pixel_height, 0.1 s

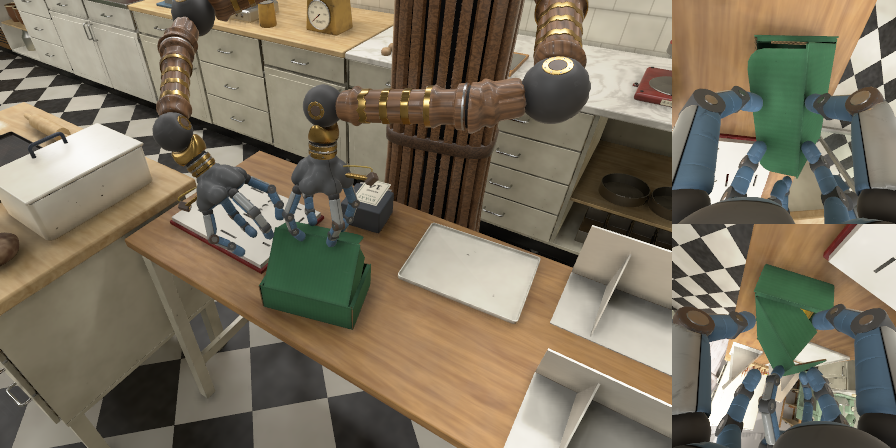R -200 686 791, 57 78 -26, 68 -27 68, 102, tips 0 -61 179, 61 0 179, 0 60 179, -61 0 179. L -54 681 790, -6 98 -18, 45 -14 -89, 80, tips 0 50 179, 50 0 179, 0 -50 179, -50 0 179. Base. Camera 863, -2 65 76, 100 3 0

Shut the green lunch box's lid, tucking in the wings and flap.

R243226179500500499501t500500500i500500500m500500500r500500500 L321232170488500504499t500500499i500500500m500500500r501499500 B500500500
